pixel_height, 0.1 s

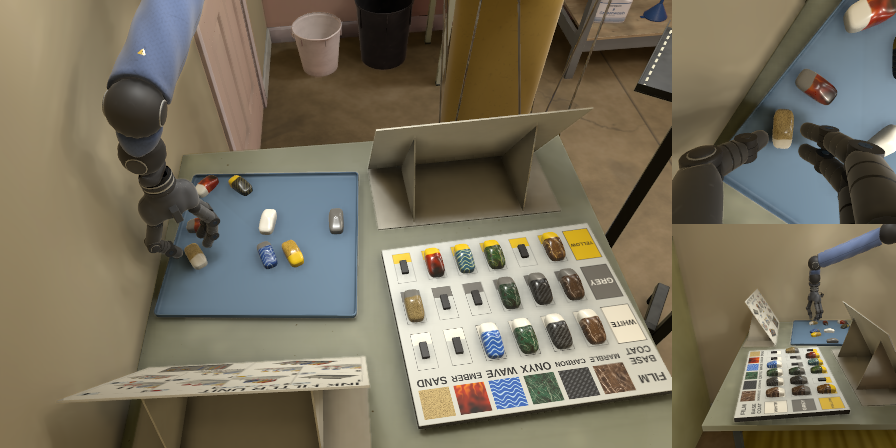R -357 828 609, 1 100 1, 82 -1 57, 40, tips 0 -32 176, 15 30 178, -15 31 178. Base. Camera 886, -5 79 61, 100 6 0

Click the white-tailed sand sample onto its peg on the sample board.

R189243056500501501501t500500500i500499500m500500500 B500500500
